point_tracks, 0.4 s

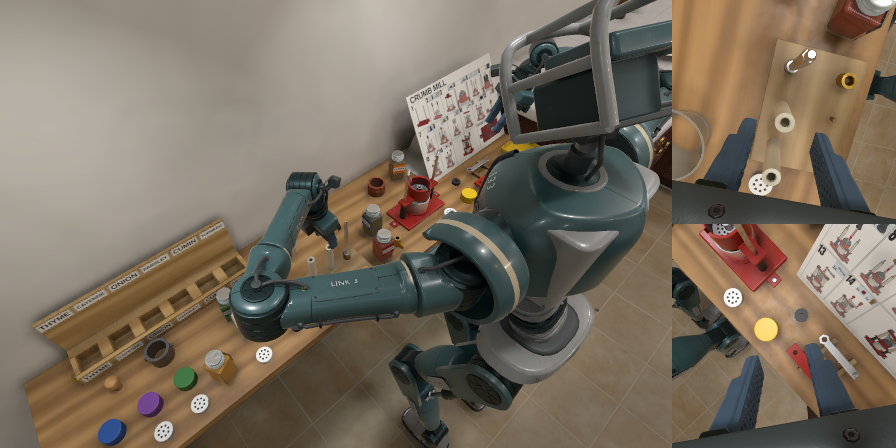R 452 -288 1085, -30 67 68, -16 -74 65, 37. L -26 34 963, 19 53 82, 65 56 -51, 46. Base. Camera 905, -4 -65 -76
0: (519.7, 83.9, 1.003)
1: (497.4, 128.1, 1.067)
2: (488.9, 116.8, 1.104)
10: (313.6, 209.7, 0.864)
11: (333.4, 244.1, 0.946)
12: (316.7, 229.0, 0.980)
base: (0.000, 0.000, 0.000)

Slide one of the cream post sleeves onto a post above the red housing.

0: (519.6, 83.9, 1.003)
1: (497.3, 128.1, 1.067)
2: (488.8, 116.8, 1.104)
10: (316.2, 220.1, 0.893)
11: (335.5, 252.5, 0.974)
12: (319.2, 237.6, 1.009)
